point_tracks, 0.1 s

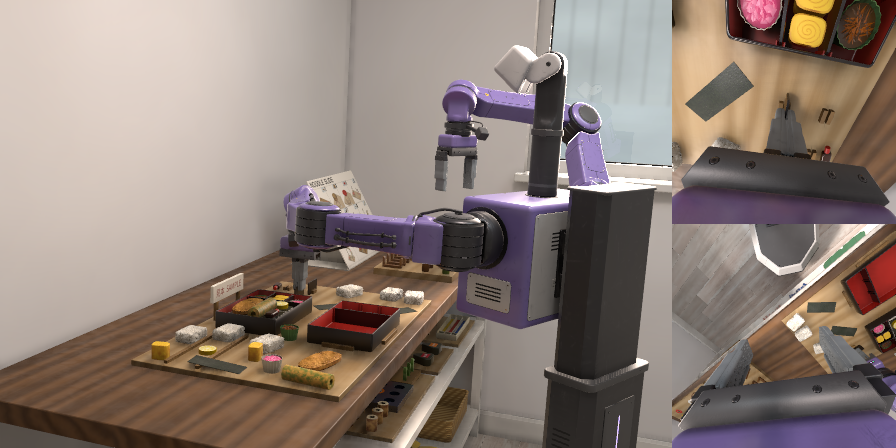R 293 -96 1923, -4 99 17, -75 8 -66, 94. L -93 154 1981, -4 98 17, -94 -10 33, 2. Base. Camera 542, 4 -99 -17
0: (457.2, 134.9, 1.903)
1: (468.8, 182.7, 1.960)
2: (438.6, 185.0, 1.886)
10: (300.0, 237.4, 1.960)
11: (294.5, 283.3, 1.984)
12: (302.5, 284.3, 1.977)
base: (0.000, 0.000, 0.000)

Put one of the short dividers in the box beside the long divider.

0: (457.3, 134.9, 1.903)
1: (468.9, 182.7, 1.960)
2: (438.7, 184.9, 1.885)
10: (304.0, 221.0, 1.942)
11: (298.7, 267.6, 1.966)
12: (306.1, 268.5, 1.959)
